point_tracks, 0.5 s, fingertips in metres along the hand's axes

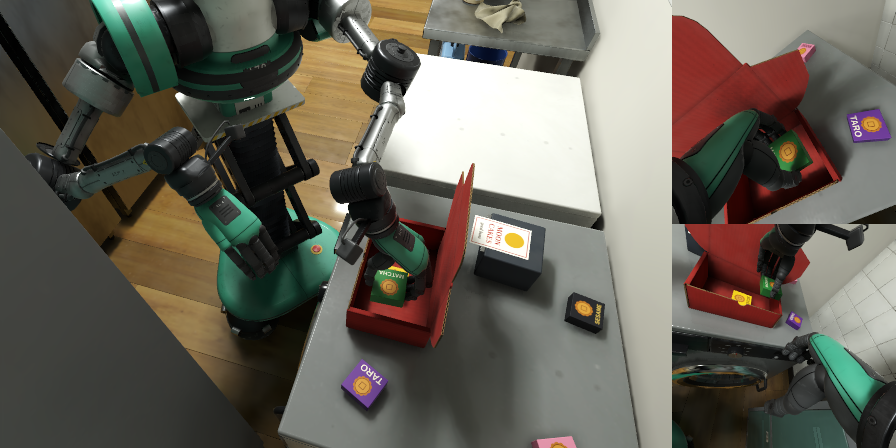R -148 44 713, 5 56 83, 75 53 -40, 78, tips 15 0 125, 21 93 125, 4 93 126, -13 94 121, -27 94 108. L 98 110 685, -14 64 76, -95 -30 8, 53, tips 16 -8 124, 21 -77 125, 4 -76 125, -13 -75 121, -28 -90 109. Base. Camera 720, 0 -61 -79
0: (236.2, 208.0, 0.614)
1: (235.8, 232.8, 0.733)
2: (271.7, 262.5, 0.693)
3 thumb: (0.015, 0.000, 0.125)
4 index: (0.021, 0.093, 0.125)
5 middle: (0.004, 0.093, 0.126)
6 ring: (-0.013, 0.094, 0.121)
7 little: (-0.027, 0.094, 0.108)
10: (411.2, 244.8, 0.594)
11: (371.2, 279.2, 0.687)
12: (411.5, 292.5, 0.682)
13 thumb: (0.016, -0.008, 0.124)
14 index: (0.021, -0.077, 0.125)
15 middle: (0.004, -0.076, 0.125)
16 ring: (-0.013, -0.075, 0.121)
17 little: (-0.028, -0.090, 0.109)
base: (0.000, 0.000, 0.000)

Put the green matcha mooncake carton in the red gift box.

0: (236.4, 208.0, 0.614)
1: (236.0, 232.7, 0.733)
2: (271.9, 262.4, 0.693)
6 ring: (-0.013, 0.093, 0.121)
7 little: (-0.028, 0.094, 0.107)
10: (404.3, 268.9, 0.648)
11: (371.8, 298.9, 0.741)
12: (401.5, 309.0, 0.736)
13 thumb: (0.015, -0.024, 0.123)
14 index: (0.021, -0.068, 0.124)
15 middle: (0.004, -0.071, 0.124)
16 ring: (-0.013, -0.072, 0.121)
17 little: (-0.028, -0.091, 0.109)
